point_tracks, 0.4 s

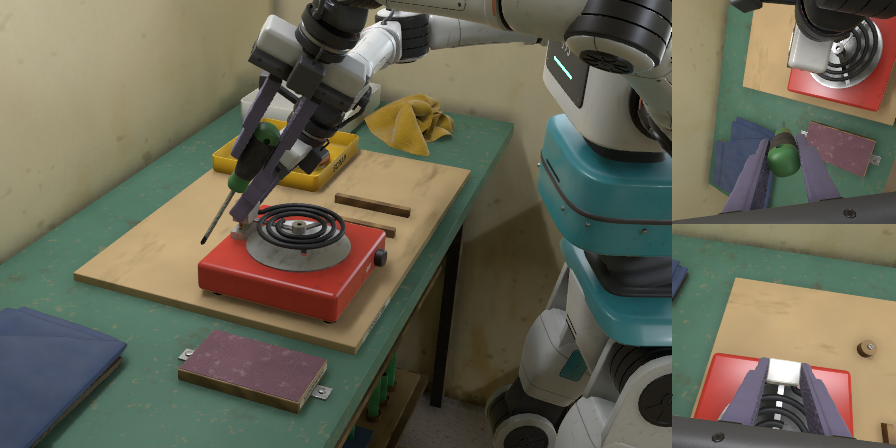R -134 -28 1330, -55 62 55, 37 -41 83, 40. L -100 -87 1090, -48 70 53, 87 43 24, 33. Base. Camera 714, 4 -89 -46
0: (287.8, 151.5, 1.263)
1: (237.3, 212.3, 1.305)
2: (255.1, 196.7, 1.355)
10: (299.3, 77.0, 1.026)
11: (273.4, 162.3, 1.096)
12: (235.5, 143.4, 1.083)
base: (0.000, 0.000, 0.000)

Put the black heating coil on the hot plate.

0: (287.8, 158.3, 1.269)
1: (239.3, 217.5, 1.315)
2: (254.1, 204.4, 1.356)
10: (299.7, 76.6, 1.026)
11: (262.0, 156.1, 1.092)
12: (247.5, 148.8, 1.087)
